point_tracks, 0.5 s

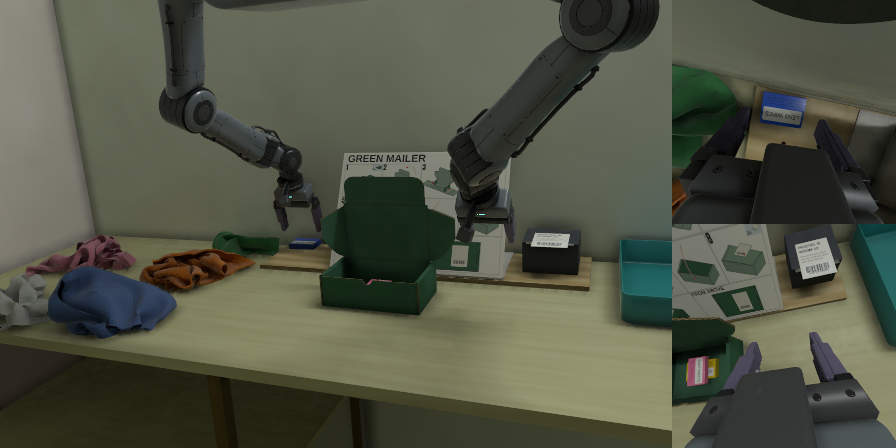R 306 19 1241, 32 54 78, 91 3 -40, 70. L -95 4 1731, 18 83 52, 93 3 -37, 94. Base. Camera 525, -8 -96 -26
0: (480.7, 197.9, 1.147)
1: (466.6, 231.5, 1.259)
2: (512.8, 233.4, 1.222)
10: (291.3, 187.0, 1.669)
11: (319.8, 224.9, 1.711)
12: (282.3, 223.8, 1.752)
base: (0.000, 0.000, 0.000)

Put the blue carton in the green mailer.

0: (480.8, 198.0, 1.147)
1: (466.6, 231.7, 1.258)
2: (512.8, 233.5, 1.222)
10: (292.3, 186.3, 1.676)
11: (320.6, 224.1, 1.718)
12: (283.2, 223.0, 1.760)
